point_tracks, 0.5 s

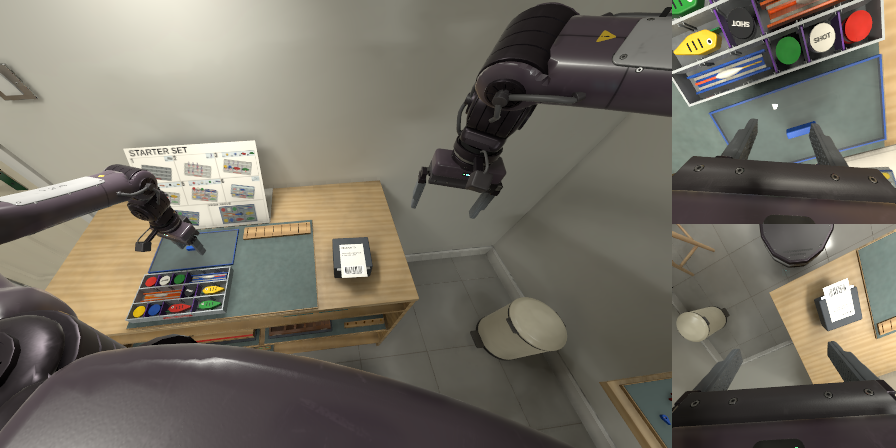R 229 -37 487, 0 60 80, -97 -19 14, 110. L -465 77 742, 0 60 80, -96 -23 18, 66. Base. Camera 1553, 0 -60 -80
0: (469.4, 158.6, 0.391)
1: (475.5, 210.9, 0.478)
2: (411.7, 200.2, 0.496)
10: (169.2, 224.6, 0.646)
11: (179.6, 243.5, 0.749)
12: (202.1, 250.2, 0.734)
base: (0.000, 0.000, 0.000)

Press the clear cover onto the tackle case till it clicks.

0: (469.5, 158.6, 0.391)
1: (475.5, 211.0, 0.478)
2: (411.7, 200.2, 0.496)
10: (168.0, 219.2, 0.672)
11: (175.4, 242.7, 0.765)
12: (202.1, 240.2, 0.771)
